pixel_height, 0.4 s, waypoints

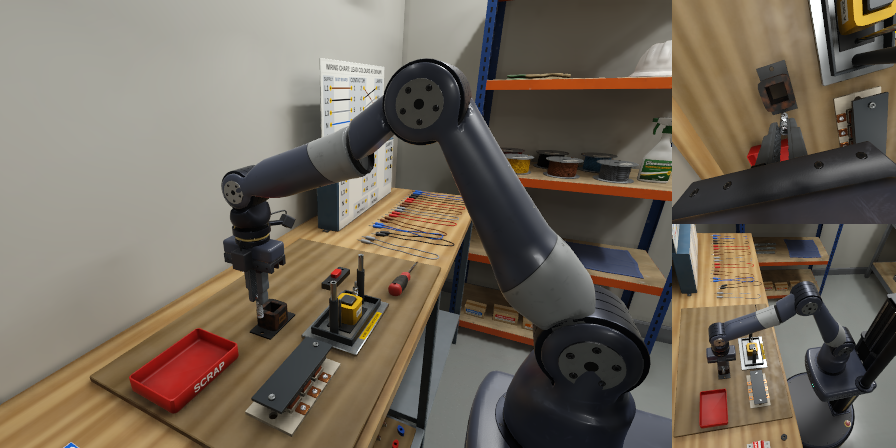R -158 384 606, 0 100 0, 89 0 -45, 12. Base. Camera 489, 0 36 93, 100 1 0

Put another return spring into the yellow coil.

R281271153500500500496 B500500500
